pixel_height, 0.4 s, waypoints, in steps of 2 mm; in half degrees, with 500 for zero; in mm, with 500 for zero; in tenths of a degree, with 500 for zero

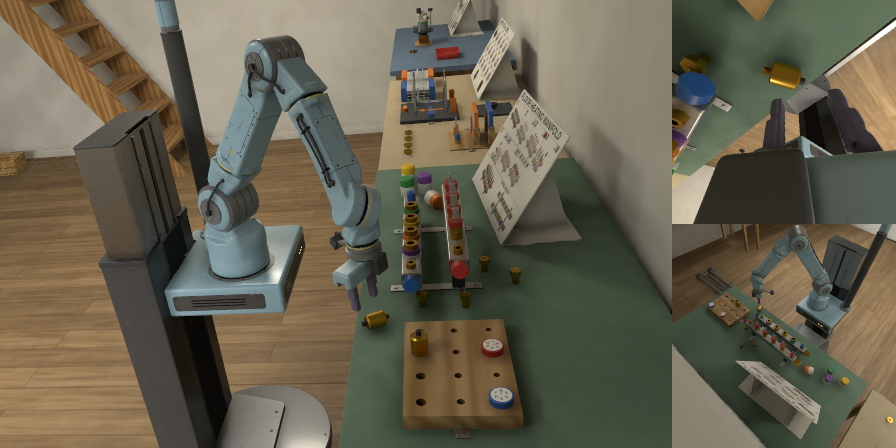R -9 685 1073, 5 100 2, -65 5 -76, 44. Base. Camera 1591, -5 44 90, 99 11 0

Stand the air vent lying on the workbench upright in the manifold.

R368290449495402503500
